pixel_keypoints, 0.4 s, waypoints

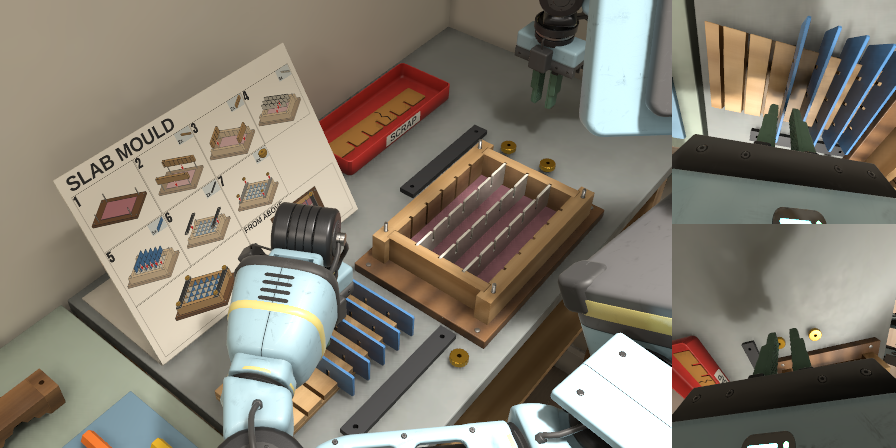R 359 -219 1456, 3 72 70, 74 46 -50, 17. L -28 160 1124, 3 71 70, 64 -55 53, 18. Base. Camera 971, -2 -71 -70

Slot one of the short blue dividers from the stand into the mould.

R715220500 L476613523489686521471712521 B500500500
